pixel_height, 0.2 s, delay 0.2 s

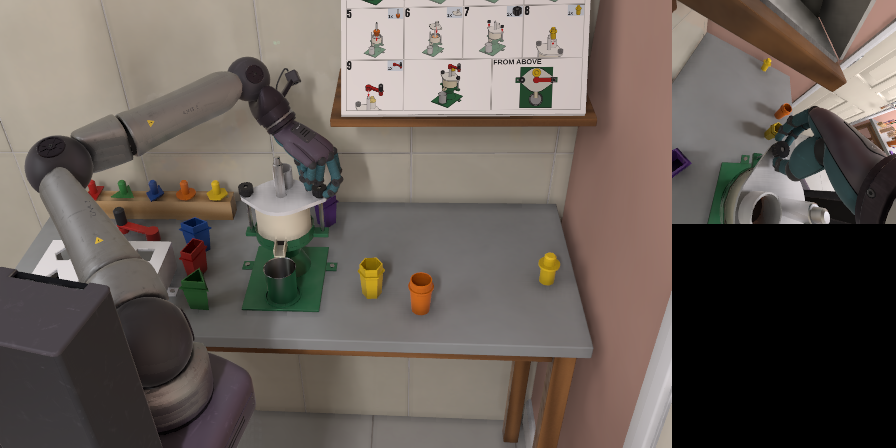R -72 753 1102, 2 100 -1, 89 -2 -46, 24, tips 13 26 124, 25 63 125, 5 66 126, -10 43 56, -22 42 51. Base. Camera 952, -3 61 79, 100 5 0

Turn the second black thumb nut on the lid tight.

R318185199499425502507t502498500i499506500m502504499r500498506l501498505
